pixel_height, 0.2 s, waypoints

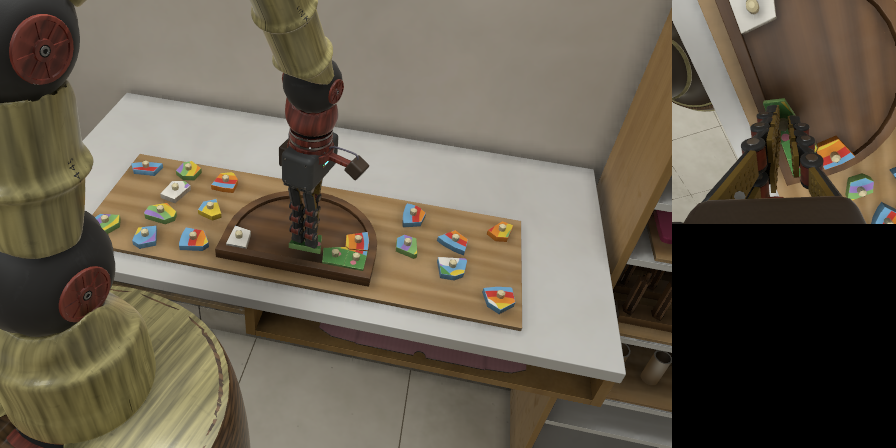R -8 713 777, 0 100 0, 46 0 89, 8. Base. Camera 792, 4 67 75, 100 -5 0

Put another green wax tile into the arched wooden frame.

R307232075500500500492 B500500500
